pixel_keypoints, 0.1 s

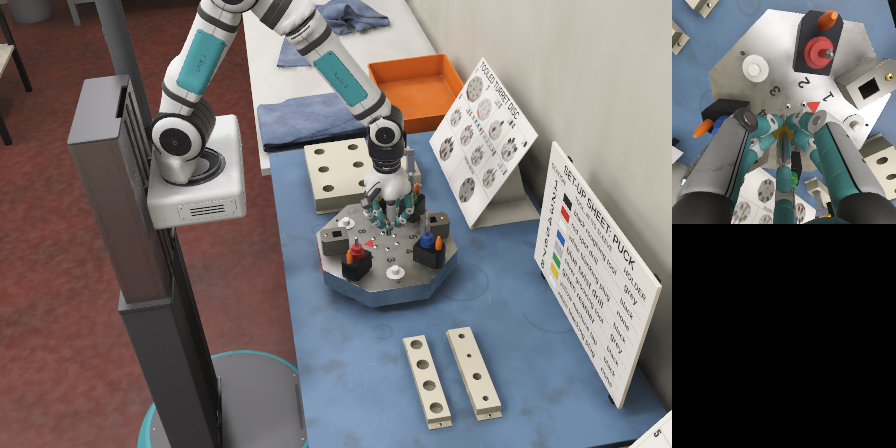R 119 -8 1585, 7 77 64, -11 -63 77, 17, tips 0 -17 146, 15 -5 146, 10 13 146, -10 14 146, -16 -6 146. Base. Camera 1192, -6 -77 -64

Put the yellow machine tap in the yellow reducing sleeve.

R544401525545469528543460520t500512494i484505491m490487490r511486490l516506491 B500500500
